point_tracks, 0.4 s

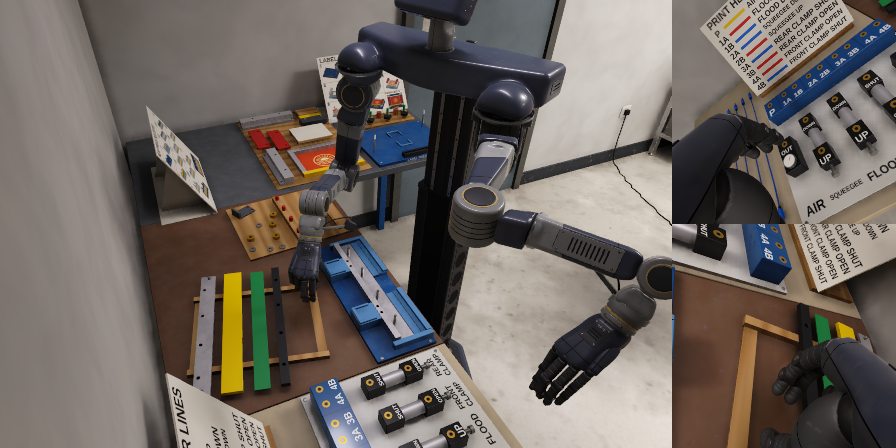R -63 180 1309, 1 80 60, -21 59 -78, 30, tips 15 24 124, 23 70 125, 6 69 125, -10 40 66, -22 39 60. L 402 268 870, 1 80 60, 91 -25 32, 96, tips 15 12 123, 21 -106 124, 4 -106 125, -13 -107 122, -28 -104 102. Base. Camera 1014, -1 -80 -60
0: (309.5, 256.3, 1.237)
1: (313.8, 283.9, 1.329)
2: (309.1, 297.1, 1.289)
3: (0.015, 0.024, 0.124)
4: (0.023, 0.070, 0.125)
5: (0.006, 0.069, 0.125)
6: (-0.010, 0.040, 0.066)
7: (-0.022, 0.039, 0.060)
10: (581.9, 329.3, 0.797)
11: (586.6, 363.2, 0.888)
12: (536.3, 386.2, 0.851)
13: (0.015, 0.012, 0.123)
14: (0.021, -0.106, 0.124)
15: (0.004, -0.106, 0.125)
16: (-0.013, -0.107, 0.122)
17: (-0.028, -0.104, 0.102)
base: (0.000, 0.000, 0.000)

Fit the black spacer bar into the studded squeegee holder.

0: (295.4, 261.4, 1.223)
1: (304.7, 290.0, 1.312)
2: (291.5, 300.8, 1.281)
5: (0.006, 0.070, 0.125)
7: (-0.021, 0.039, 0.059)
10: (581.8, 329.3, 0.797)
11: (586.5, 363.2, 0.888)
12: (536.3, 386.2, 0.851)
